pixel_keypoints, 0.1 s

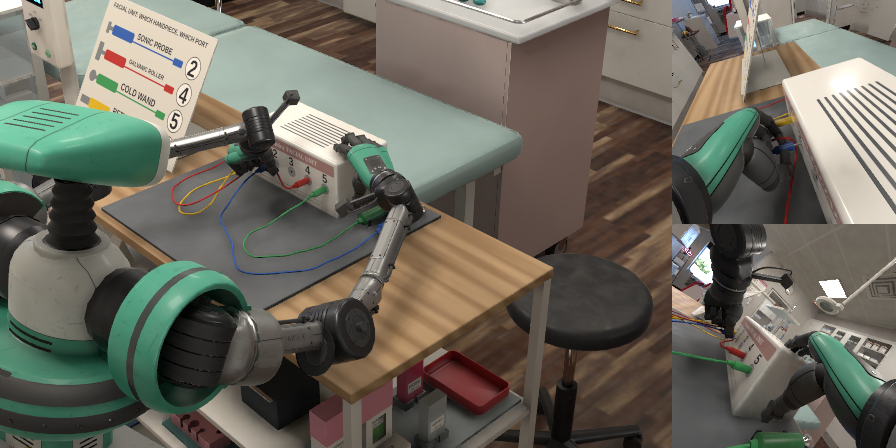R 24 -95 1951, -27 20 94, -28 -95 13, 96, tips 15 -12 123, 21 106 124, 4 107 125, -13 107 122, -28 104 102. L -144 -108 2055, 32 59 74, 72 36 -60, 2, tips 17 -34 107, 18 -56 109, 7 -45 63, -10 -43 56, -22 -42 51. Base. Camera 1037, -2 -85 -52

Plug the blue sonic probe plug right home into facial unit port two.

R530409505520476503504397505t500500500i500486504m501480501r500500500l500500500 L408362502434421503428418501t501493497i502507496m500500500r500500500l501500500 B500500500
